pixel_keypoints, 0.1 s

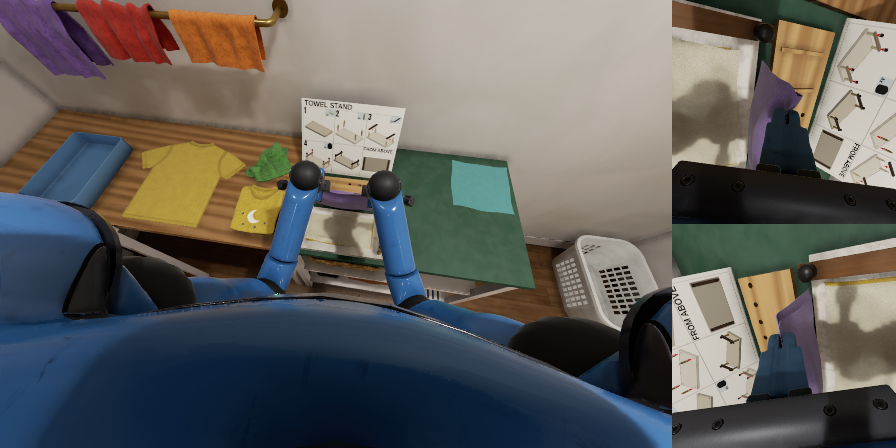R 128 -93 750, 7 -2 100, -13 99 3, 2. L -57 -118 762, 6 -1 100, 13 -99 -2, 2. Base. Head 8 64. Camera 824, 0 -44 -90

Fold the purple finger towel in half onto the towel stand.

R540454526536454522535468521 L477442526483449522482455522 B500500500
